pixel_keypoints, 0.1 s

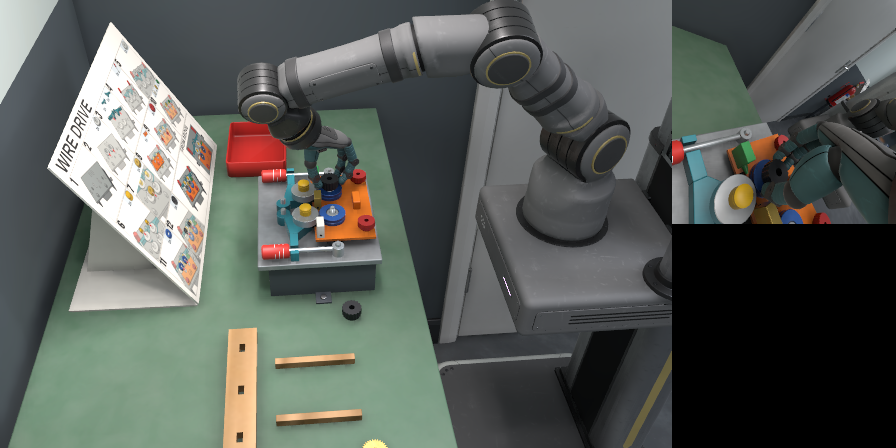R -11 -71 1064, 1 76 65, 87 -33 38, 25, tips 13 21 105, 20 58 106, 5 58 106. Base. Camera 1583, 0 -76 -66

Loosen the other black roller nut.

R492332500488437499496423500t501514497i499493499m500496498 B500500500
